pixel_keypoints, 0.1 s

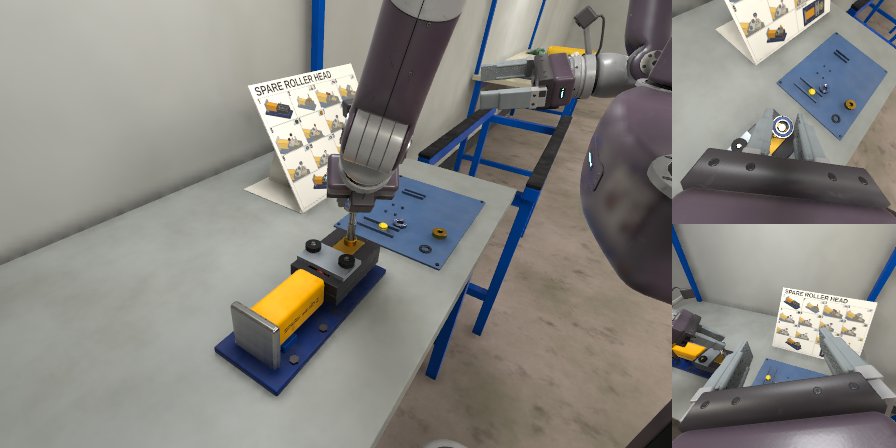R 265 -242 640, -93 -4 35, 27 -71 65, 94. L 30 -44 604, -5 22 97, 100 3 5, 31. Base. Camera 448, 6 -84 -54

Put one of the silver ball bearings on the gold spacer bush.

R728282500649316500650271500 L526427507529464505505463506
